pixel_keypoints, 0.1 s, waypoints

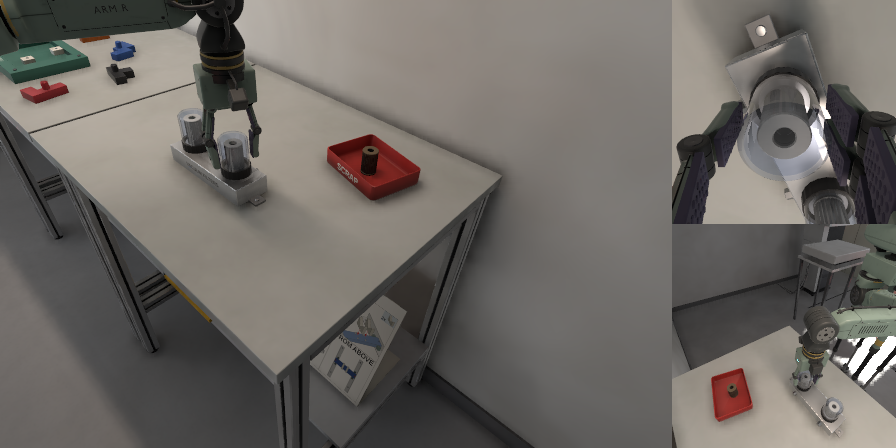R -178 -128 729, -5 75 66, -90 25 -35, 58. Base. Camera 1326, 5 -75 -66

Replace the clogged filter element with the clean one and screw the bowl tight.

R389290502419382503376396500 B500500500
